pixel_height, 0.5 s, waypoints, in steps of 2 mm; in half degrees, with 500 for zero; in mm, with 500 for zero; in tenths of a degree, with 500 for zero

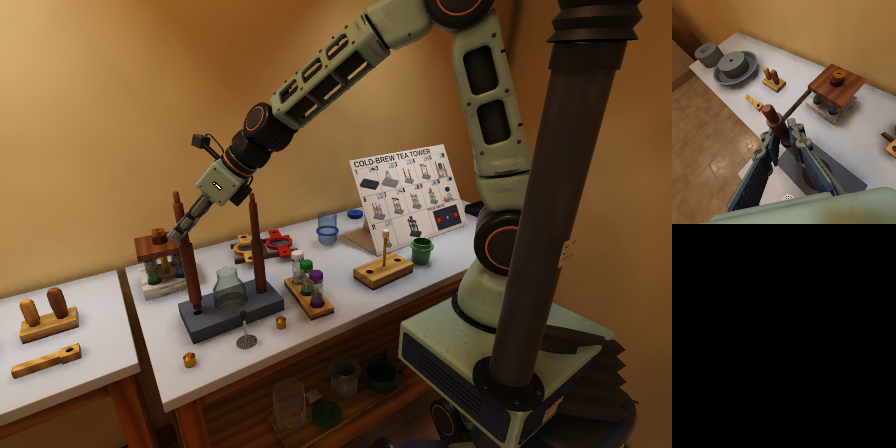R -312 306 671, -69 72 3, 5 0 100, 16. Base. Camera 1278, 0 40 92, 100 1 0

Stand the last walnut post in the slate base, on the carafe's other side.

R180233483500500500484 B500500500
